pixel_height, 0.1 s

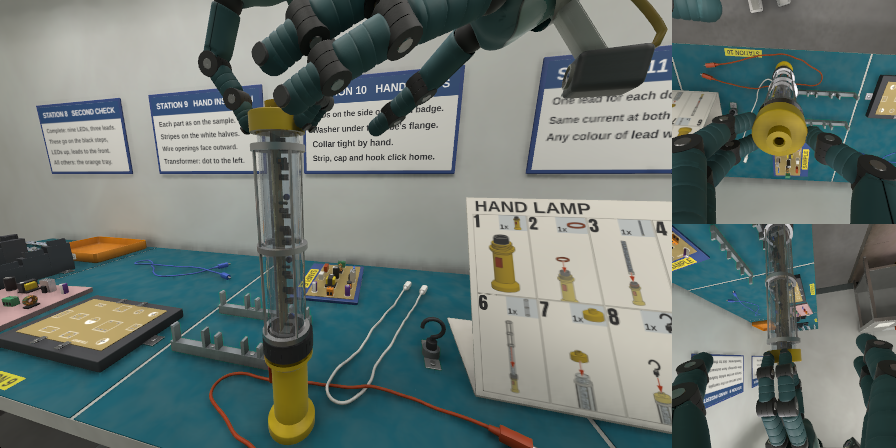R 13 -51 196, -77 50 39, -45 0 -89, 126, tips 0 -76 145, 12 74 147, -12 74 147. L -57 -53 234, 4 99 11, -97 1 24, 40, tips 0 26 145, 12 -32 146, -12 -29 146. Base. Camera 284, 0 20 98, 100 0 0

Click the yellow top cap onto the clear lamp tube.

R352104335t500501501i500499500m500500500 L272119333500500500485t500469486i500523494m500532488 B500500500
